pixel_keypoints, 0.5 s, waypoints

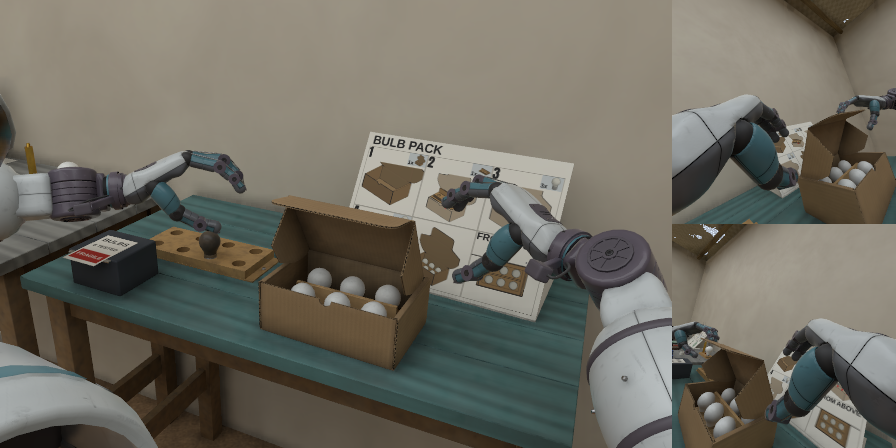R 184 19 875, -56 32 77, -2 -93 37, 96, tips 21 0 153, 29 116 154, 6 116 154. L -197 -34 1028, 83 51 22, -52 86 -3, 60, tips 21 -18 153, 34 -98 155, 9 -99 154. Base. Camera 561, 3 -92 -38

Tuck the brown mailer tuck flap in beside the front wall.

R679459497624565493618456505t501499500i500500500m500500500 L307425488360504499380449500t500500500i500500500m500501501 B500500500
